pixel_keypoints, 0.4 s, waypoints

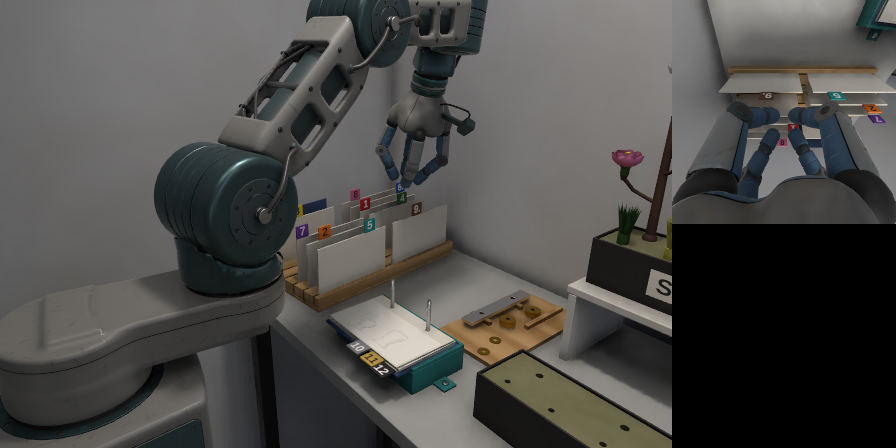R 132 -94 965, -14 83 54, -98 -18 1, 24, tips 0 -21 158, 21 0 157, 0 22 158, -22 0 158. Base. Camera 471, -2 -93 -37

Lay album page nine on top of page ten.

R584332499581427499558421499i501500500m500500500r500500500 B526500499
